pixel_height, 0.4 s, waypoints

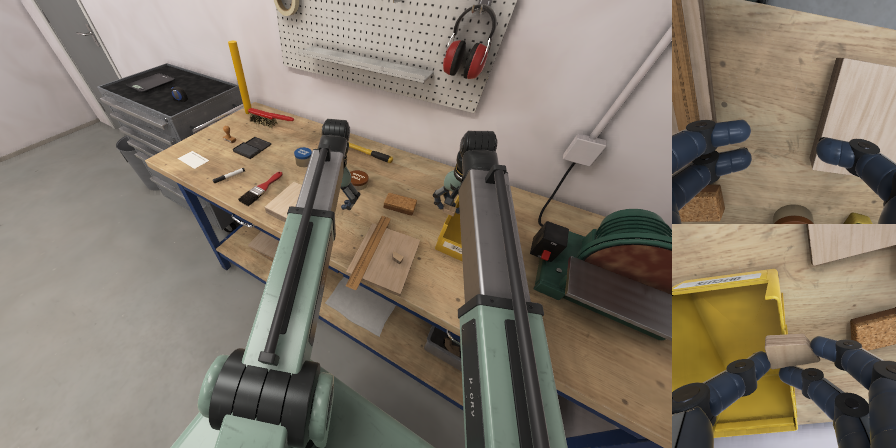R 341 571 586, 14 97 21, -80 -2 60, 18, tips 0 -19 145, 12 29 146, -12 3 145. L 0 608 639, 0 100 0, -90 0 44, 46, tips 0 32 130, 12 -31 131, -12 -31 131. Camera 733, 0 74 67, 100 0 0

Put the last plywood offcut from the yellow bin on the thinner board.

R415220120500500500485t500505498i500491498m500501500 L335203125500500500501t500500500i500499500m500499500
